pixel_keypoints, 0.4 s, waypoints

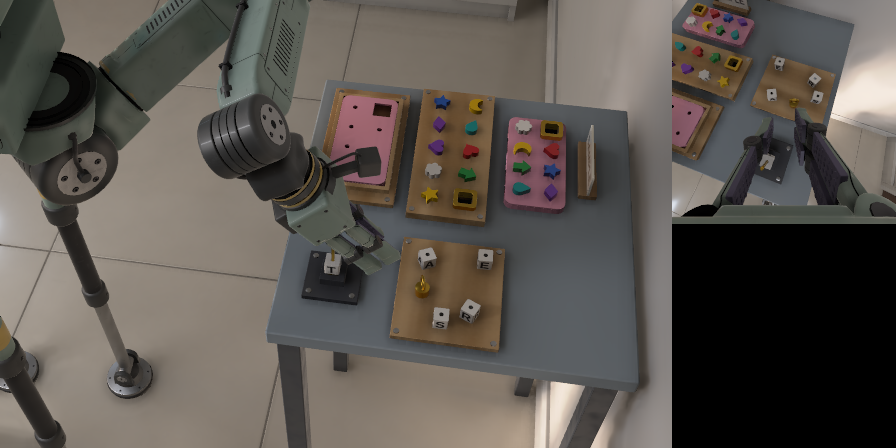R 43 23 1079, 54 44 72, 18 77 -61, 27. Camera 1781, -1 -62 -79

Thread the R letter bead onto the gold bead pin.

R556532479583549495609587500
